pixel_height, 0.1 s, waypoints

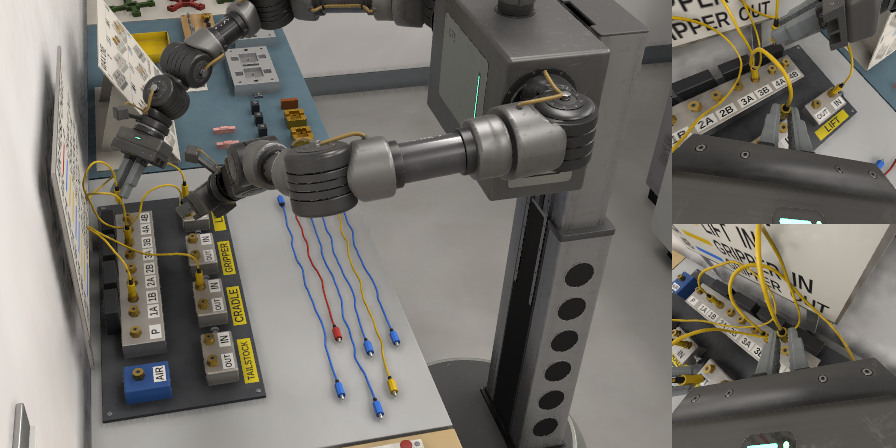R -413 1003 1470, -40 66 -64, -85 0 53, 12. L -276 1004 1416, -64 66 41, 53 0 85, 12. Base. Camera 1135, 1 59 81, 100 -1 0

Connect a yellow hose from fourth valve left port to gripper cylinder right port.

R121193124500500500488 L186210124500500500488 B500500500
